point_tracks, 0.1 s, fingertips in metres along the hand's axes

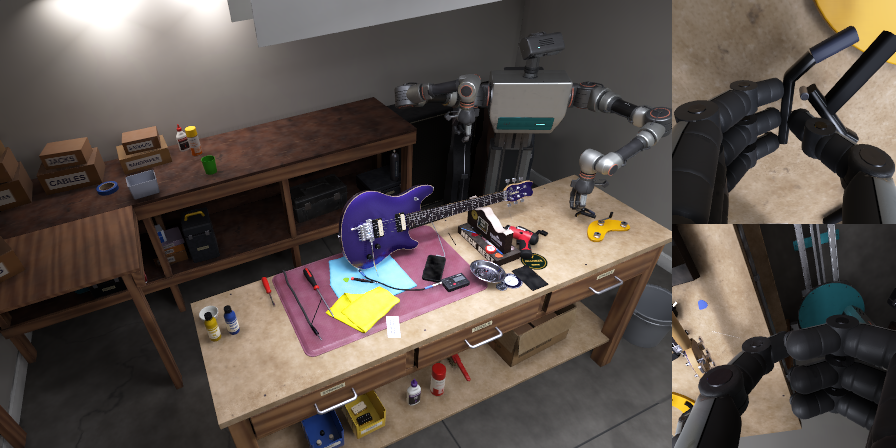R 574 -383 2073, 8 80 60, -23 -57 79, 0, tips 0 -1 145, 23 11 109, 0 11 108, -23 11 109. L 1076 -78 2054, 7 81 59, -20 59 -78, 3, tips 0 12 144, 23 -9 147, 0 -9 146, -23 -9 146. Base. Camera 1331, -7 -79 -60
0: (465.2, 112.5, 2.002)
1: (463.9, 138.6, 2.065)
2: (461.9, 136.8, 2.081)
3 thumb: (0.000, -0.001, 0.145)
4 index: (0.023, 0.011, 0.109)
5 middle: (0.000, 0.011, 0.108)
6 ring: (-0.023, 0.011, 0.109)
10: (583.9, 182.2, 1.984)
11: (577.6, 206.8, 2.045)
12: (576.5, 203.9, 2.063)
13 thumb: (0.000, 0.012, 0.144)
14 index: (0.023, -0.009, 0.147)
15 middle: (0.000, -0.009, 0.146)
16 ring: (-0.023, -0.009, 0.146)
base: (0.000, 0.000, 0.000)

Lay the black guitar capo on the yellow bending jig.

0: (465.2, 112.6, 2.002)
1: (463.9, 138.7, 2.066)
2: (461.9, 136.8, 2.081)
3 thumb: (0.000, -0.001, 0.144)
4 index: (0.023, 0.012, 0.109)
6 ring: (-0.023, 0.012, 0.109)
10: (592.5, 188.1, 1.957)
11: (585.6, 212.7, 2.019)
12: (585.2, 210.2, 2.034)
13 thumb: (0.000, 0.001, 0.139)
14 index: (0.023, -0.004, 0.144)
15 middle: (0.000, -0.002, 0.144)
16 ring: (-0.023, -0.004, 0.144)
